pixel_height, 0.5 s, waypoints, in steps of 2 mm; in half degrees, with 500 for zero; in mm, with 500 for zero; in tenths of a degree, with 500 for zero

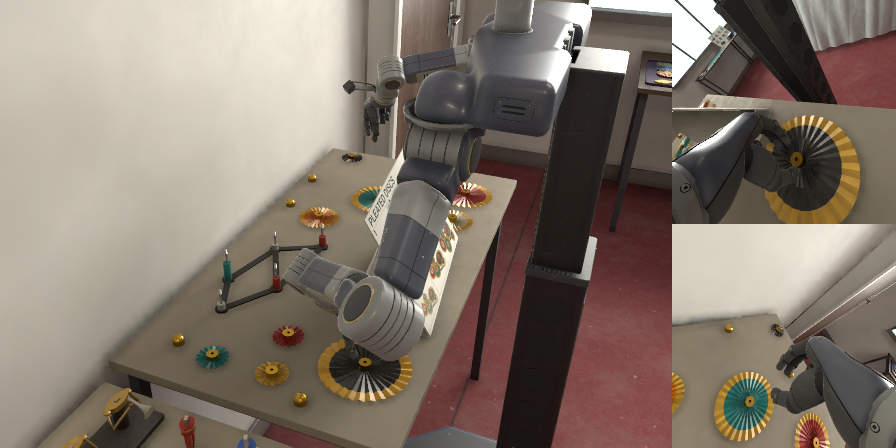R 103 730 1748, 0 100 0, -17 0 99, 27, tips 15 26 124, 24 68 125, 6 68 125, -10 40 66, -21 39 59. L 59 885 1029, 1 100 0, -89 0 -45, 34, tips 15 -22 124, 24 -71 125, 6 -72 125, -10 -40 66, -21 -39 60. Base. Camera 1735, 0 50 86, 100 0 0

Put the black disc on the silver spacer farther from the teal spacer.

R372133502500500500501t499500500i500500500m500499500r500500499l501500499 L364359410500500502501t500500500i500499500m500500500r500500500l500500500 B500500500
